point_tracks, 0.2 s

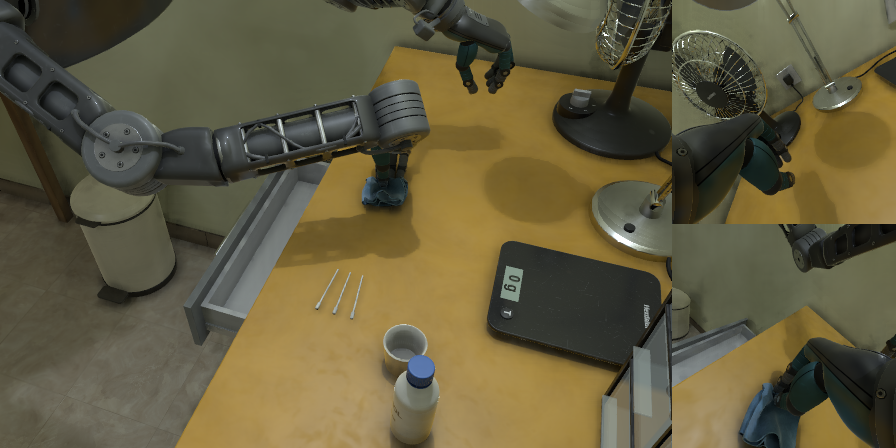R 80 -82 989, 0 70 71, 13 -71 69, 0, tips 14 35 124, 22 48 125, 4 50 125, -12 47 122. L 243 -229 978, 14 64 75, -99 12 8, 15, tips 15 -32 124, 21 -62 125, 4 -62 125, -12 -62 122. Base. Camera 1561, 0 -70 -71
0: (387.3, 114.4, 0.903)
1: (382.2, 178.0, 0.982)
2: (383.0, 170.2, 0.996)
3: (0.014, 0.035, 0.124)
4: (0.022, 0.048, 0.125)
5: (0.004, 0.050, 0.125)
6: (-0.012, 0.047, 0.122)
10: (485.6, 18.7, 0.888)
11: (471.2, 85.8, 0.980)
12: (492.5, 82.8, 0.977)
13: (0.015, -0.032, 0.124)
14: (0.021, -0.062, 0.125)
15: (0.004, -0.062, 0.125)
16: (-0.012, -0.062, 0.122)
base: (0.000, 0.000, 0.000)

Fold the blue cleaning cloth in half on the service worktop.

0: (387.4, 111.7, 0.900)
1: (381.9, 176.2, 0.977)
2: (382.7, 168.5, 0.991)
3: (0.016, 0.048, 0.120)
4: (0.021, 0.043, 0.123)
5: (0.004, 0.047, 0.124)
10: (485.4, 18.6, 0.889)
11: (471.0, 85.7, 0.980)
12: (492.5, 82.7, 0.977)
15: (0.004, -0.062, 0.126)
